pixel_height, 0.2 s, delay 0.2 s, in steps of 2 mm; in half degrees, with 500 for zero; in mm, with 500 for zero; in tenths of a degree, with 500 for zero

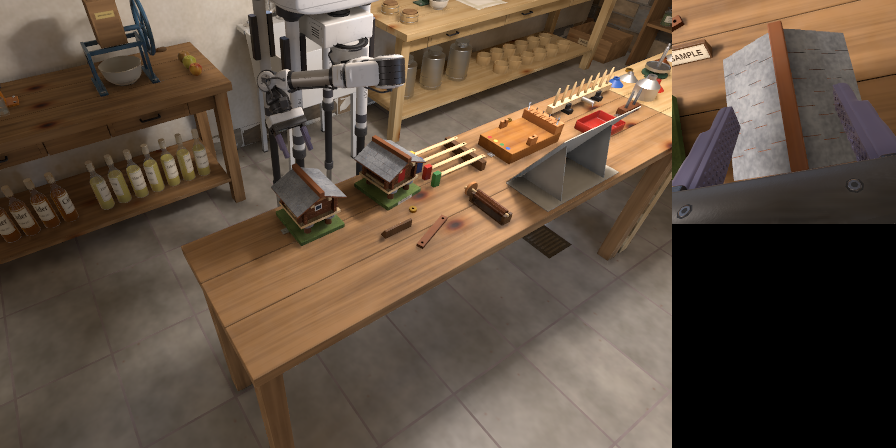R -116 789 1154, 38 71 -60, -84 -2 -55, 71. Base. Camera 1873, 0 69 72, 100 0 0

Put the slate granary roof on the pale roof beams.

R289132560499500499539 B500500500
